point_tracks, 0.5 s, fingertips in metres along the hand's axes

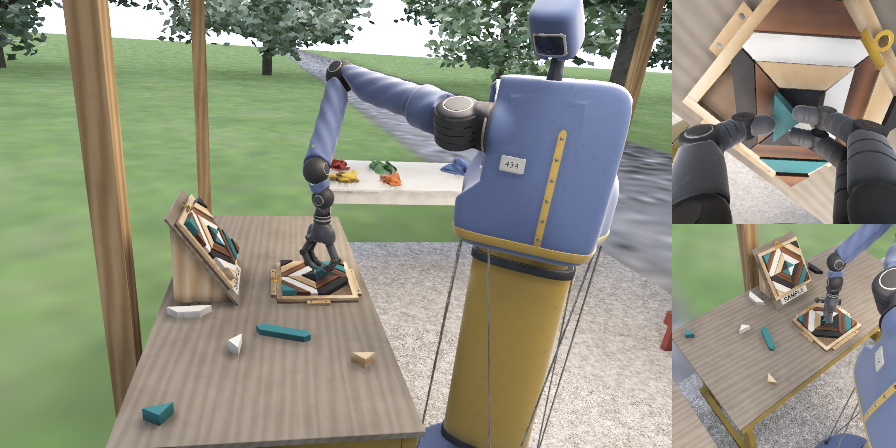R -56 159 1690, -5 94 35, -79 -25 56, 17, tips 0 -21 159, 15 19 161, -15 17 160. Base. Camera 1659, 6 -93 -35
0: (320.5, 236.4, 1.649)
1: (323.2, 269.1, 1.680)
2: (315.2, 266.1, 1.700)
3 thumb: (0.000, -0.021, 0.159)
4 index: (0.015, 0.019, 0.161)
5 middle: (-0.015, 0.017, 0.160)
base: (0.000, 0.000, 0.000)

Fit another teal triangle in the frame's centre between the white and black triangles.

0: (319.2, 238.9, 1.654)
1: (320.3, 270.8, 1.690)
2: (315.7, 269.0, 1.702)
3 thumb: (0.000, -0.015, 0.155)
4 index: (0.015, 0.013, 0.158)
5 middle: (-0.015, 0.012, 0.158)
